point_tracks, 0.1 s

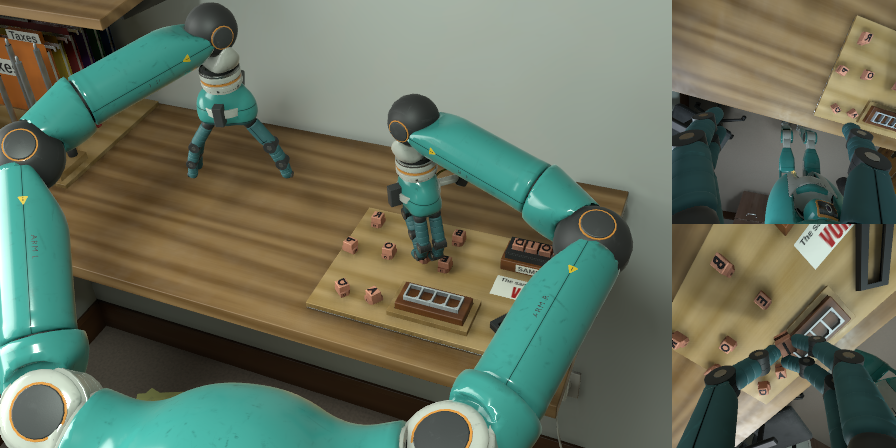R 133 37 1325, 11 77 63, 33 57 -76, 4, tips 0 -12 144, 12 15 147, -12 4 143. L -149 -88 1319, 9 76 64, 98 6 -21, 126, tips 0 75 145, 12 -74 147, -12 -74 147. Camera 1867, -9 -77 -64
0: (416.8, 185.2, 1.250)
1: (417.8, 242.5, 1.334)
2: (424.0, 251.6, 1.316)
3: (0.000, -0.012, 0.144)
4: (0.012, 0.015, 0.147)
5: (-0.012, 0.004, 0.143)
10: (225.0, 99.7, 1.242)
11: (284.1, 168.3, 1.303)
12: (194.2, 164.2, 1.334)
13: (0.000, 0.075, 0.145)
14: (0.012, -0.074, 0.147)
15: (-0.012, -0.074, 0.147)

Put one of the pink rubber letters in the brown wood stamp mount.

0: (417.1, 204.2, 1.226)
1: (417.1, 263.3, 1.307)
2: (426.1, 269.4, 1.294)
3: (0.000, -0.004, 0.141)
4: (0.012, 0.000, 0.142)
5: (-0.012, 0.004, 0.144)
10: (224.9, 100.5, 1.243)
11: (283.9, 169.1, 1.305)
12: (194.0, 164.9, 1.335)
